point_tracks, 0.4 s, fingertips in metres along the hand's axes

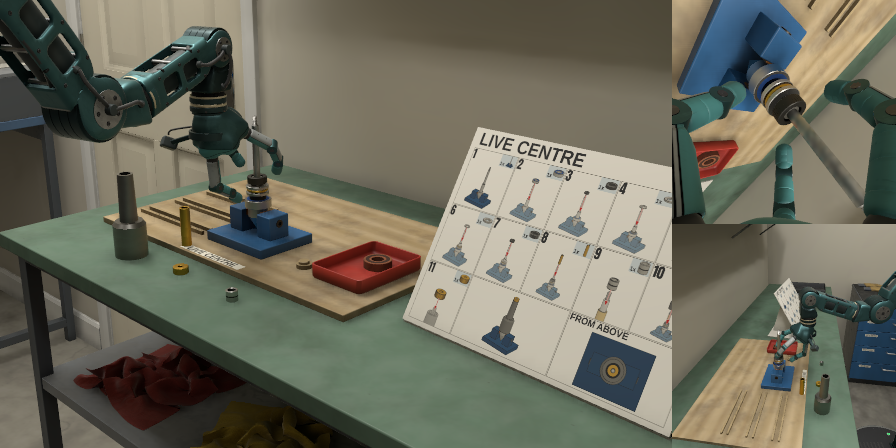R -149 -85 1534, 38 59 72, 46 -79 40, 78, tips 0 -46 153, 42 24 153, -41 24 153. Camera 552, -1 -95 -32
0: (215.7, 127.4, 1.447)
1: (234.1, 195.6, 1.514)
2: (262.7, 152.0, 1.553)
3 thumb: (0.000, -0.046, 0.153)
4 index: (0.042, 0.024, 0.153)
5 middle: (-0.041, 0.024, 0.153)

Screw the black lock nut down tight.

0: (210.2, 123.9, 1.435)
1: (239.5, 181.8, 1.518)
2: (260.5, 135.9, 1.540)
3 thumb: (0.000, -0.044, 0.153)
4 index: (0.039, 0.022, 0.153)
5 middle: (-0.038, 0.022, 0.153)
